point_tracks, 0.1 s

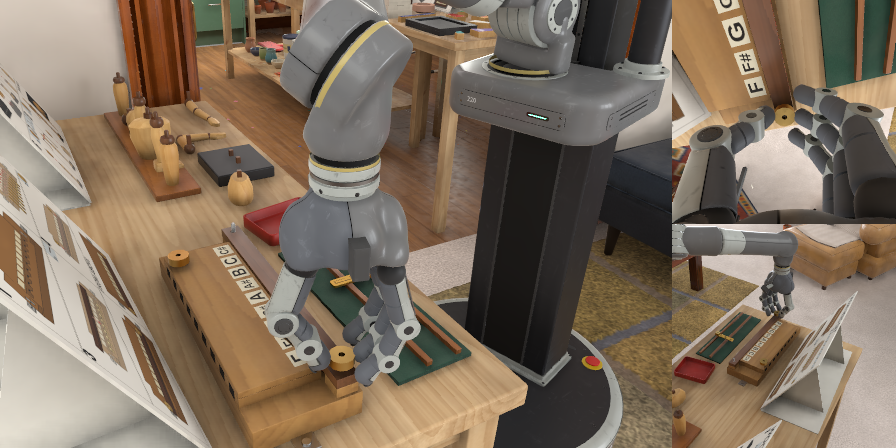R 5 122 605, -1 88 48, 98 -9 20, 22, tips 0 -23 176, 30 19 177, 0 23 178, -30 17 177. Camera 476, 1 -88 -48
0: (342.1, 241.1, 0.548)
1: (318.9, 349.1, 0.601)
2: (360.8, 343.3, 0.609)
3: (0.000, -0.023, 0.176)
4: (0.030, 0.019, 0.177)
5: (0.000, 0.023, 0.178)
6: (-0.030, 0.017, 0.177)

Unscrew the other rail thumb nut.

0: (342.7, 241.5, 0.547)
1: (329.2, 352.0, 0.597)
2: (351.0, 341.7, 0.612)
3: (0.000, -0.010, 0.171)
4: (0.030, 0.014, 0.175)
5: (0.000, 0.014, 0.175)
6: (-0.030, 0.013, 0.176)
